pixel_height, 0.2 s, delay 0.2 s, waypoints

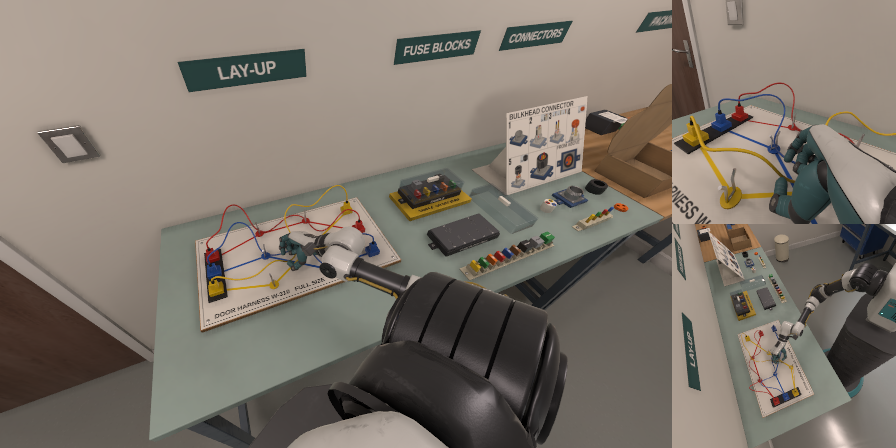R -148 639 477, -57 81 -15, -54 -23 81, 12, tips 17 28 106, 18 66 108, 6 43 74, -10 40 66, -21 39 60. Base. Head -52 45. Camera 680, 0 72 70, 100 0 0

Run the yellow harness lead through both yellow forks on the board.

R283261032500500500501t500500500i500500500m500500501r500501499l499500500 B499500500 E501500
